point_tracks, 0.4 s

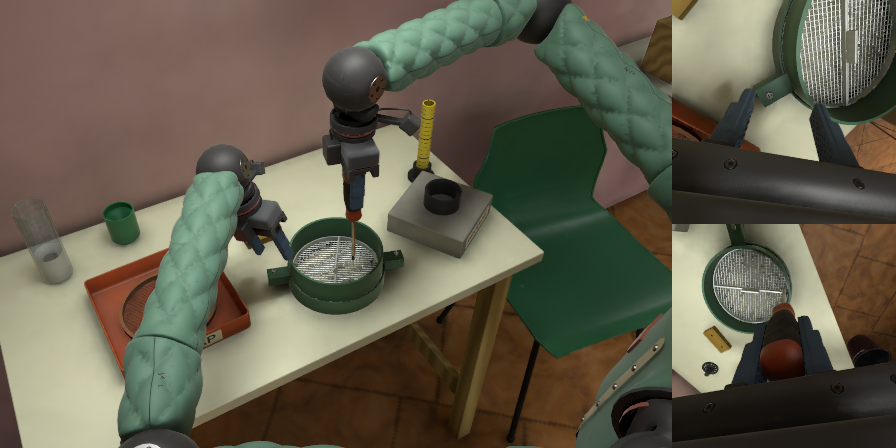R 28 -48 1015, 1 73 68, 26 66 -71, 28. L -118 49 1179, 32 65 69, 85 13 -51, 55. Camera 940, -1 -73 -68
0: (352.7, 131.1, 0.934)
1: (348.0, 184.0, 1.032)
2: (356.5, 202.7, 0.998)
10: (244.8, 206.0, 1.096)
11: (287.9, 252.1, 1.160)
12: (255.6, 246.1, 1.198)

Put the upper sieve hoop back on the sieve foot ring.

0: (292.8, 122.6, 0.959)
1: (295.5, 179.9, 1.049)
2: (297.7, 187.5, 1.034)
10: (215.1, 221.4, 1.105)
11: (266.0, 265.1, 1.155)
12: (249.2, 247.2, 1.212)
